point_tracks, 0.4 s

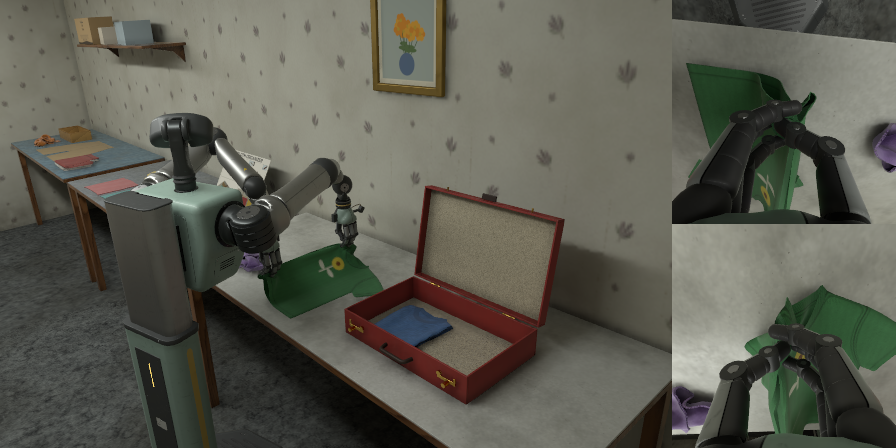R 38 71 2140, 6 93 36, 65 24 -72, 0, tips 0 -2 140, 23 -7 139, 0 14 148, -23 3 144. L -235 167 1937, 7 93 35, -64 -23 73, 0, tips 0 -2 139, 23 9 139, 0 -15 149, -23 2 143. Base. Camera 949, -6 -93 -36
0: (343.0, 212.3, 2.097)
1: (343.1, 240.5, 2.147)
2: (346.5, 241.9, 2.132)
3: (0.000, -0.002, 0.140)
4: (0.023, -0.007, 0.139)
5: (0.000, 0.014, 0.148)
6: (-0.023, 0.003, 0.144)
10: (264.5, 238.8, 1.894)
11: (266.9, 269.4, 1.944)
12: (270.0, 271.0, 1.929)
13: (0.000, -0.002, 0.139)
14: (0.023, 0.009, 0.139)
15: (0.000, -0.015, 0.149)
16: (-0.023, 0.002, 0.143)
base: (0.000, 0.000, 0.000)

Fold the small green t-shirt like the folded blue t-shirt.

0: (343.0, 211.8, 2.095)
1: (343.1, 240.1, 2.146)
2: (346.5, 241.4, 2.131)
3: (0.000, 0.018, 0.127)
5: (0.000, -0.009, 0.137)
6: (-0.023, -0.008, 0.139)
10: (264.5, 238.3, 1.893)
11: (266.8, 268.9, 1.943)
12: (270.0, 270.5, 1.928)
13: (0.000, -0.020, 0.127)
14: (0.023, 0.010, 0.138)
15: (0.000, 0.013, 0.137)
16: (-0.023, 0.011, 0.138)
